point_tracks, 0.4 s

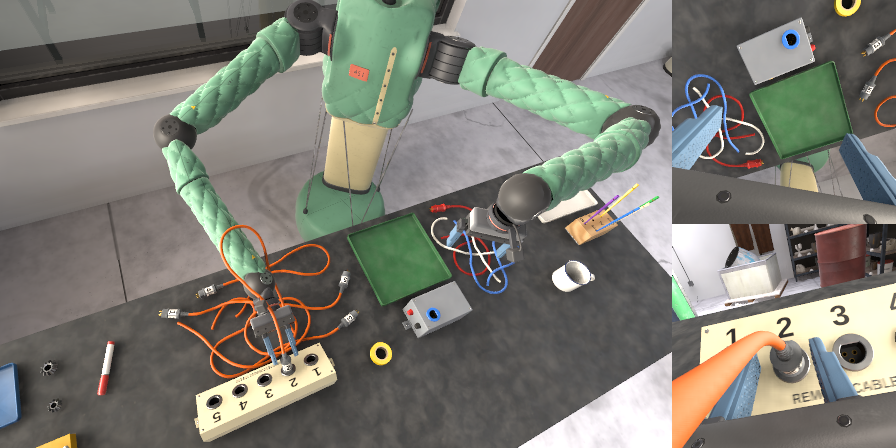R -135 350 991, 38 88 -29, -91 30 -30, 46. L 328 53 877, -11 50 86, -98 -21 0, 110. Camera 1986, 11 -50 -86
0: (268.9, 312.2, 1.026)
1: (295.7, 350.0, 1.001)
2: (272.0, 360.1, 0.981)
10: (499.9, 219.8, 0.774)
11: (447.8, 239.8, 0.877)
12: (501.8, 251.6, 0.877)

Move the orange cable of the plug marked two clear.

0: (261.6, 297.1, 1.024)
1: (287.8, 334.9, 1.004)
2: (264.3, 344.1, 0.974)
10: (499.4, 218.7, 0.774)
11: (447.3, 238.8, 0.877)
12: (501.4, 250.7, 0.877)
